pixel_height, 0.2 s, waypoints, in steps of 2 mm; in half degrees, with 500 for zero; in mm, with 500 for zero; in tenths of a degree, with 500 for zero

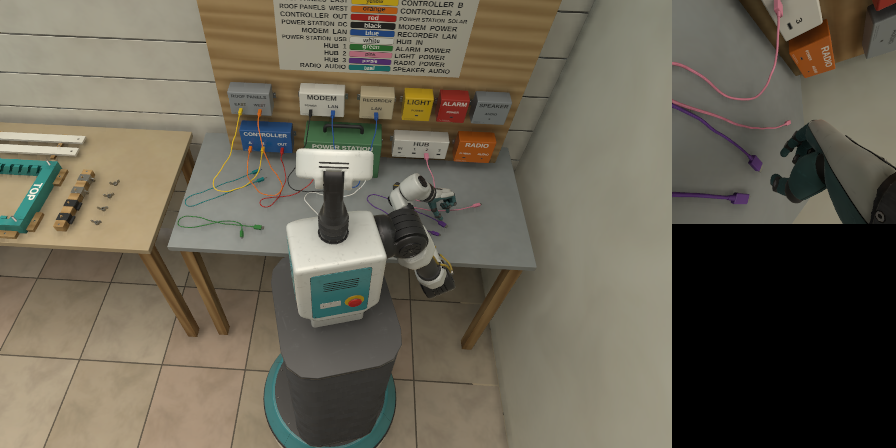R 405 1283 1019, 39 87 -31, 65 -3 76, 16, tips 15 25 124, 15 69 125, 6 44 74, -10 40 66, -21 39 59. Base. Camera 2168, 1 80 60, 100 -1 0

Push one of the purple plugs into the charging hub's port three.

R442214438495501493501t500500500i499500500m500500500r500500499l500500499 B500500500
